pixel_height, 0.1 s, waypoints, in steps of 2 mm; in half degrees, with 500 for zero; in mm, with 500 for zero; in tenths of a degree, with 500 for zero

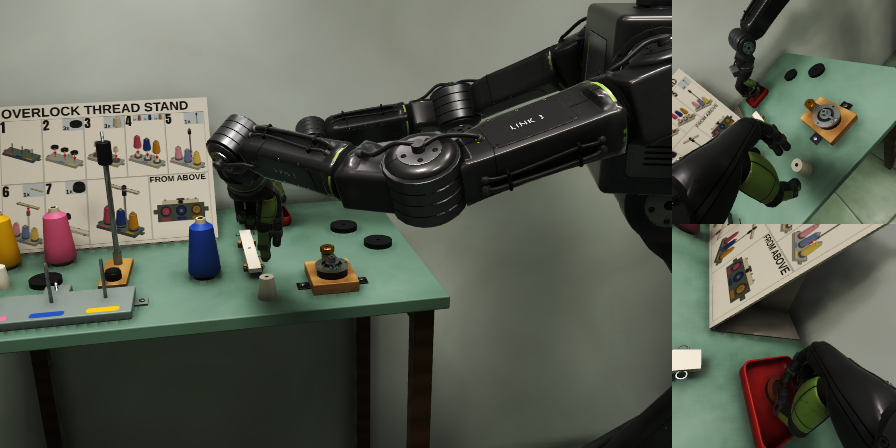R -167 521 1484, -8 100 3, -88 -9 47, 0, tips 18 37 106, 19 52 108, 7 45 64, -10 41 57, -22 41 52. L -115 431 1084, 1 100 1, -8 1 -100, 41, tips 15 -19 124, 23 -75 125, 6 -75 126, -10 -40 66, -21 -39 59. Base. Camera 1332, 0 34 94, 100 1 0

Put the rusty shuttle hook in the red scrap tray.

R261215406500499500500t500498500i500502500m500500500r500500500l500500500 L267245450500500500499t500500500i500500500m500500500r500500500l501500499 B500500500
